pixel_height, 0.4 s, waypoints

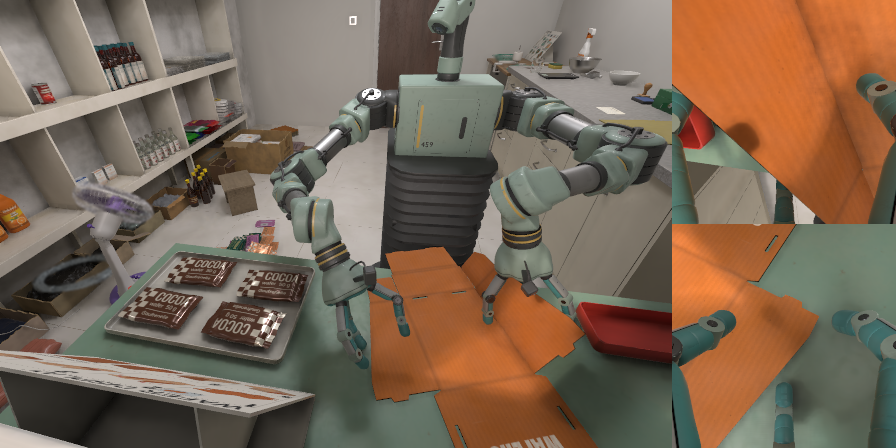R 54 474 329, 43 70 -58, -90 36 -24, 90, tips 0 -53 146, 46 26 147, -46 27 147. L 352 487 414, 24 96 -16, -96 21 -19, 130, tips 0 73 147, 63 -37 147, -63 -36 147. Base. Camera 527, -2 56 83, 100 3 0

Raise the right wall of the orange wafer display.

R380341049500500500501t500500500i500501500m500500500 L522315020504515499501t500500500i500500500m500500500 B500500500
